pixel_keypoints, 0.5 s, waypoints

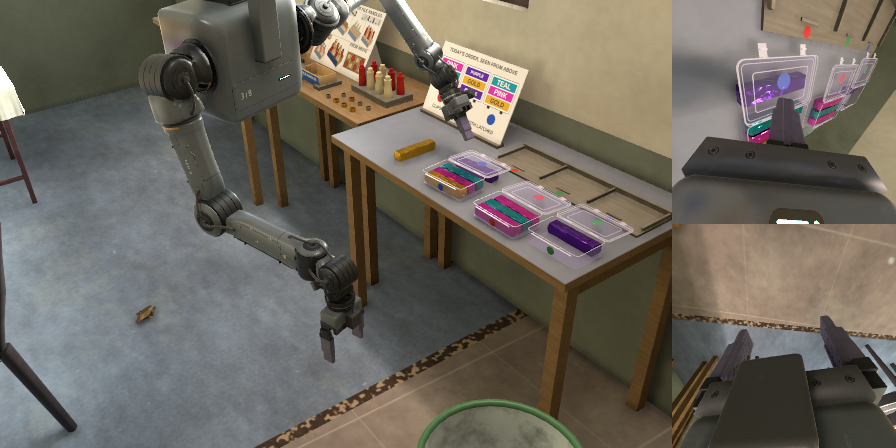R 18 285 1605, 6 84 54, -65 45 -62, 94. L 419 -279 2143, 38 92 -6, 35 -20 -91, 0. Base. Camera 1857, -6 -84 -54

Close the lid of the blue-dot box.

R504619500522658500491698500 L616316500633365498628370502 B500500558
